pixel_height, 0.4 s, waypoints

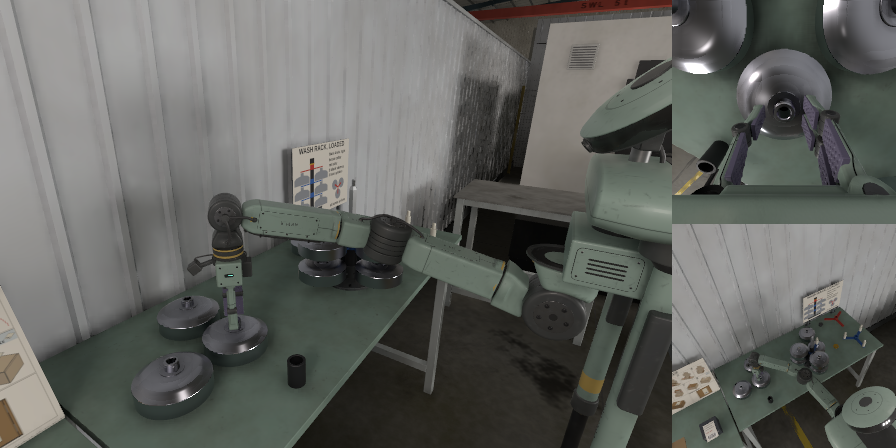R -224 483 729, 0 100 0, -23 0 97, 48. Base. Camera 568, 1 33 94, 100 -2 0

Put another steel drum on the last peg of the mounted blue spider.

R233318073 B500500500
